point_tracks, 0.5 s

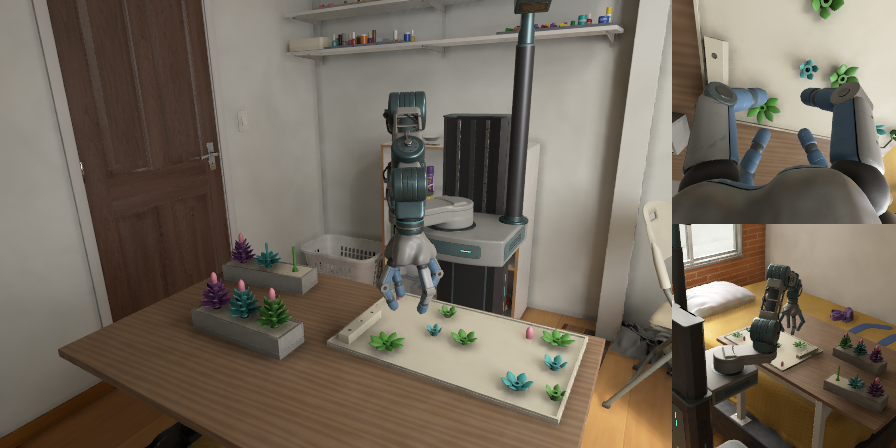R 167 166 1063, 6 95 30, 41 26 -88, 66, tips 0 -42 157, 42 0 157, 0 43 157, -43 0 157. Base. Camera 601, -4 -95 -30
0: (409.0, 247.1, 1.027)
1: (399.6, 290.0, 1.101)
2: (420.6, 305.2, 1.025)
3: (0.000, -0.042, 0.157)
4: (0.042, 0.000, 0.157)
5: (0.000, 0.043, 0.157)
6: (-0.043, 0.000, 0.157)
base: (0.000, 0.000, 0.000)

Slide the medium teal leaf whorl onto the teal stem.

0: (460.3, 269.2, 0.945)
1: (445.6, 314.3, 1.018)
2: (473.1, 332.2, 0.944)
3: (0.000, -0.042, 0.156)
6: (-0.043, 0.000, 0.158)
